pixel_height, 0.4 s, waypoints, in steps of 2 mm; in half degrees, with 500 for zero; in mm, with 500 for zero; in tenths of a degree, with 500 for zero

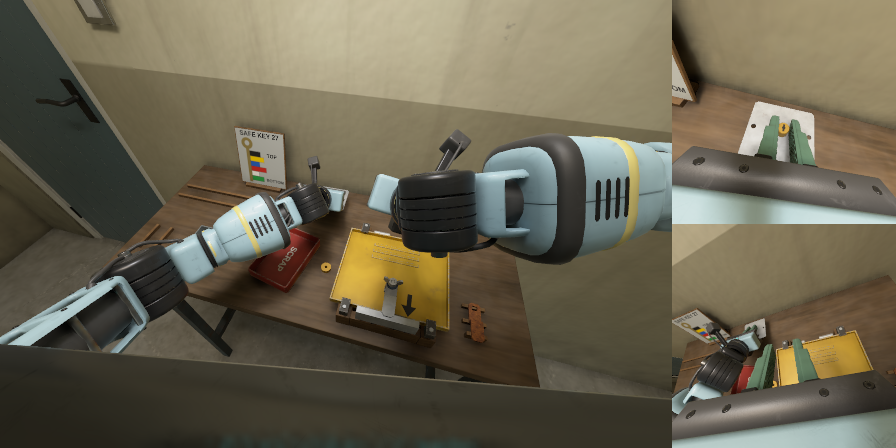R 109 319 338, 5 65 76, 95 19 -23, 26. L -18 510 562, 19 57 80, 97 0 -24, 15. Base. Camera 1421, 0 75 66, 100 0 0

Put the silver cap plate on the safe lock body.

R397198551 L281208464500501500485
